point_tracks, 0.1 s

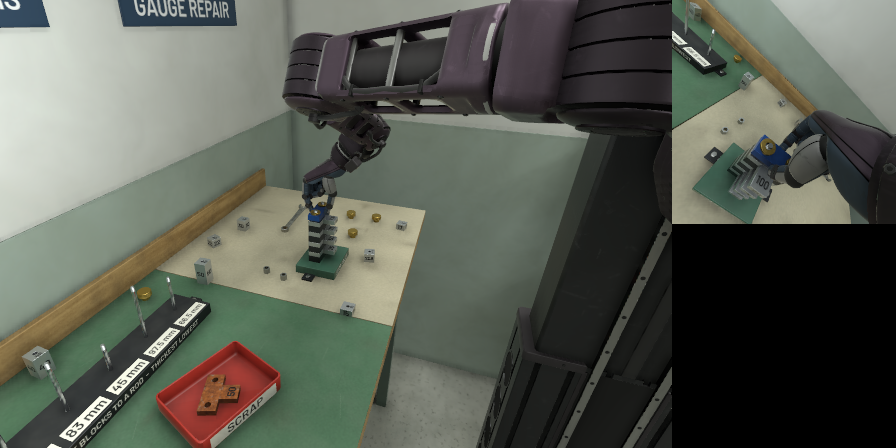R -37 -33 819, -2 88 47, -95 -16 27, 12, tips 13 22 104, 12 55 106, 6 38 53, -8 34 48, -18 34 44. Base. Camera 1344, 2 -88 -47
0: (317.6, 153.0, 0.763)
1: (324.7, 208.6, 0.815)
2: (310.6, 206.3, 0.823)
3: (0.013, 0.022, 0.104)
4: (0.012, 0.055, 0.106)
5: (0.006, 0.038, 0.053)
6: (-0.008, 0.034, 0.048)
7: (-0.018, 0.034, 0.044)
base: (0.000, 0.000, 0.000)

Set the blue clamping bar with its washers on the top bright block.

0: (317.7, 155.0, 0.765)
1: (322.1, 209.9, 0.819)
2: (313.4, 208.4, 0.824)
3: (0.014, 0.036, 0.100)
4: (0.015, 0.041, 0.101)
5: (0.006, 0.037, 0.053)
6: (-0.008, 0.034, 0.049)
